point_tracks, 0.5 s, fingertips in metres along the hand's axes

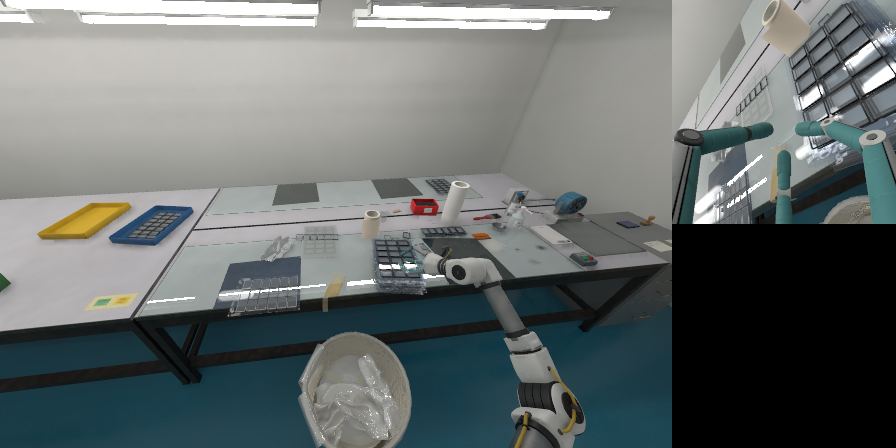R 295 152 972, -40 1 92, 25 96 9, 28, tips 0 -20 200, 18 10 200, -18 10 199. Base. Head -45 35. Camera 943, 0 -82 -57
0: (424.1, 262.1, 0.862)
1: (401.8, 252.8, 0.970)
2: (404.2, 263.3, 0.974)
3 thumb: (0.000, -0.020, 0.200)
4 index: (0.018, 0.010, 0.200)
5 middle: (-0.018, 0.010, 0.199)
base: (0.000, 0.000, 0.000)
head: (-0.781, 0.603)

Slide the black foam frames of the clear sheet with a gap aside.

0: (419.4, 263.1, 0.959)
1: (399.4, 254.5, 1.066)
2: (401.7, 263.9, 1.071)
